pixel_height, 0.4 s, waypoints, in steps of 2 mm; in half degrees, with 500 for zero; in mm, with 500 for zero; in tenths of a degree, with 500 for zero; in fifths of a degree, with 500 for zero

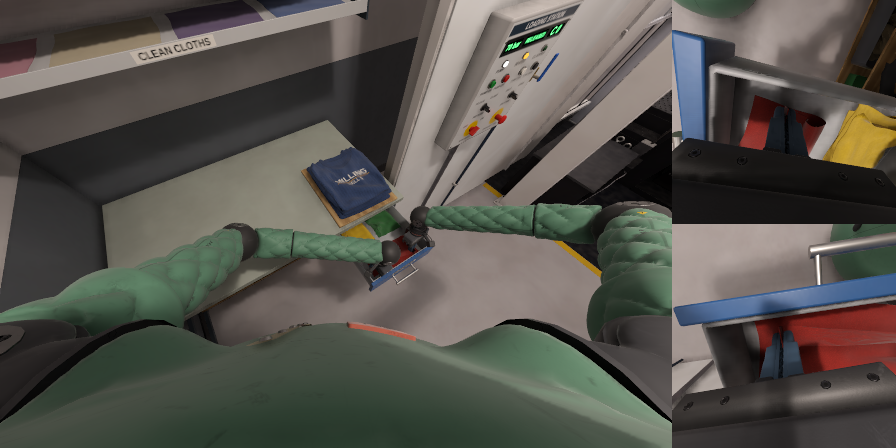R 345 943 446, 5 98 -18, -80 -7 -60, 2. L 158 943 356, -13 98 12, -55 -17 82, 2. Base. Head 0 58. Camera 1664, 0 85 52, 100 0 0

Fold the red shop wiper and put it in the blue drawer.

R411248359501502500501 L372267359497500498501 B500500500 E500499
